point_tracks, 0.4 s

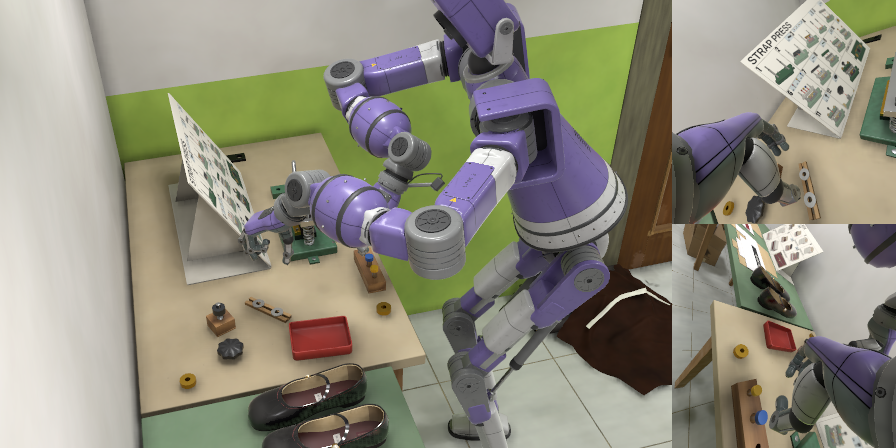R 72 49 1705, -19 70 69, -54 51 -67, 18, tips 17 24 106, 17 70 108, 7 44 74, -10 40 66. L -133 63 1629, 4 80 60, 93 19 -31, 53, tips 15 -13 124, 24 -80 125, 6 -81 125, -10 -41 66. Base. Camera 1155, -3 -80 -59
0: (381.3, 205.8, 1.622)
1: (373.1, 241.2, 1.717)
2: (363.9, 250.8, 1.692)
3: (0.017, 0.024, 0.106)
4: (0.017, 0.070, 0.108)
5: (0.007, 0.044, 0.074)
6: (-0.010, 0.040, 0.066)
10: (264.2, 205.9, 1.558)
11: (285.8, 257.5, 1.618)
12: (253.5, 250.3, 1.641)
13: (0.015, -0.013, 0.124)
14: (0.024, -0.080, 0.125)
15: (0.006, -0.081, 0.125)
16: (-0.010, -0.041, 0.066)
base: (0.000, 0.000, 0.000)

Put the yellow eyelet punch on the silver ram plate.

0: (384.1, 215.0, 1.630)
1: (375.7, 250.0, 1.725)
2: (367.1, 259.9, 1.699)
6: (-0.010, 0.040, 0.065)
10: (264.2, 205.6, 1.558)
11: (285.8, 257.2, 1.618)
12: (253.4, 250.0, 1.641)
14: (0.024, -0.081, 0.125)
